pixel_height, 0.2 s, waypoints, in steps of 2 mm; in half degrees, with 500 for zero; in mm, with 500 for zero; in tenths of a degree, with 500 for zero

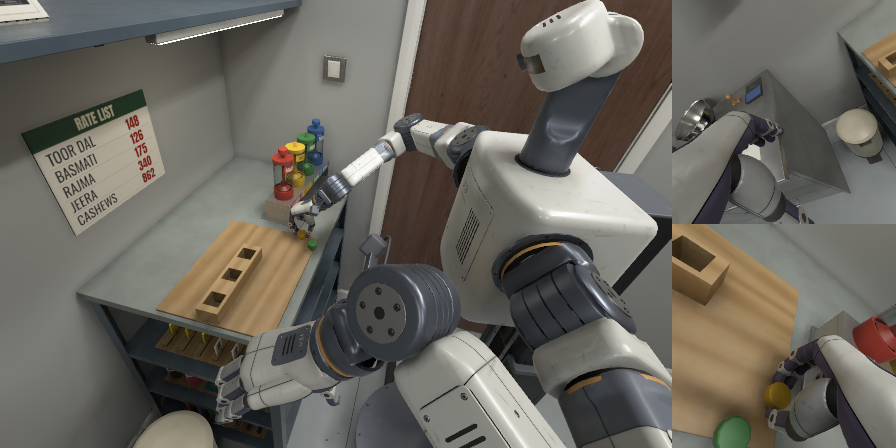R -65 703 861, 0 100 -1, -91 0 41, 27, tips 15 24 125, 24 66 125, 6 66 126, -10 40 66, -21 39 60. L -34 404 192, 0 100 0, 100 0 -8, 96, tips 15 12 123, 21 -106 124, 4 -106 125, -13 -107 122, -28 -104 102. Base. Camera 1589, 4 61 79, 100 -7 0

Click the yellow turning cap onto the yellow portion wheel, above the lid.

R301227450501500500482t502520495i499492498m500490497r500500497l500500497 L282389593 B500500500
